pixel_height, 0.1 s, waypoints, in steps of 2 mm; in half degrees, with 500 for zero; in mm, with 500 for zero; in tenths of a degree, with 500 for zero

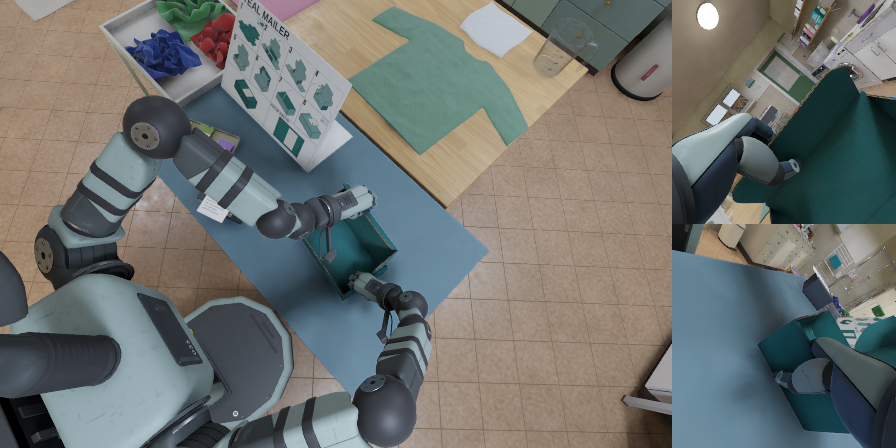R 122 940 142, -2 100 4, -77 -4 63, 3, tips 12 43 102, 17 60 104, 4 57 103, -10 56 102. L 118 734 302, 43 87 26, -76 50 -42, 0, tips 12 -25 103, 16 -36 101, 4 -35 100, -9 -36 52. Base. Camera 1814, 5 94 33, 100 -6 0

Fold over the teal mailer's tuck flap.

R359294428498501500497t505528482i500483496m499494500r500500500 L369206539502500493500t504471487i499508498m499509495r500500498 B500500501
